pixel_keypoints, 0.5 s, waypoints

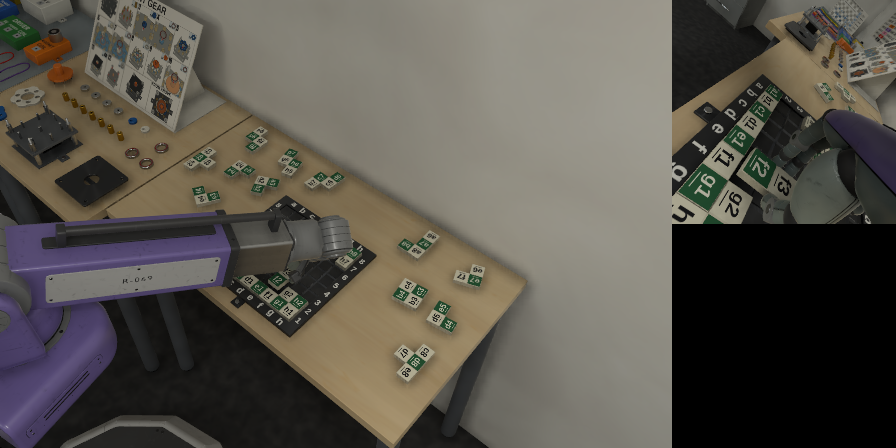R -109 105 1333, -5 65 76, -75 -52 40, 25, tips 16 27 122, 24 67 123, 7 67 123, -8 29 64, -17 31 57. Base. Camera 1907, 2 -67 -74

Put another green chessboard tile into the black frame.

R447529507455584511444573506t500512496i499495499m500492498r500500498l501500501 B500500500
